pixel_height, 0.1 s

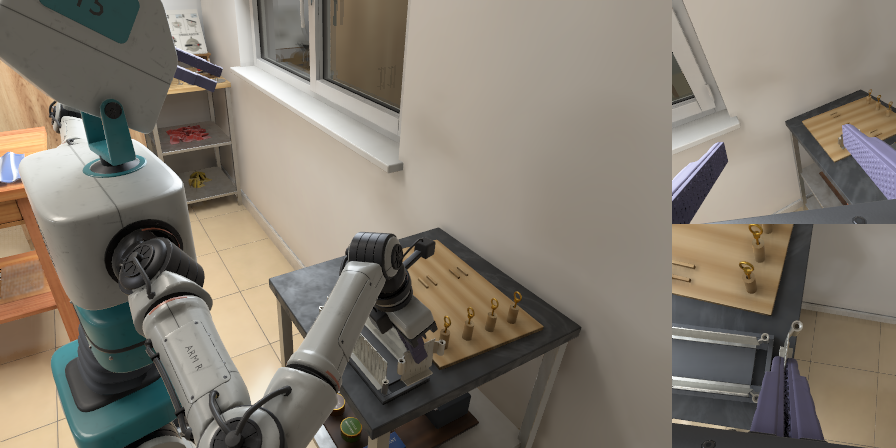R 144 596 585, 34 92 20, 49 1 -87, 2. L -289 255 1128, 90 42 11, 11 1 -99, 128. Base. Camera 719, 0 50 86, 100 0 0

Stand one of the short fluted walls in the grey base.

R414365092499498500498 L213077464500500500500 B500500500
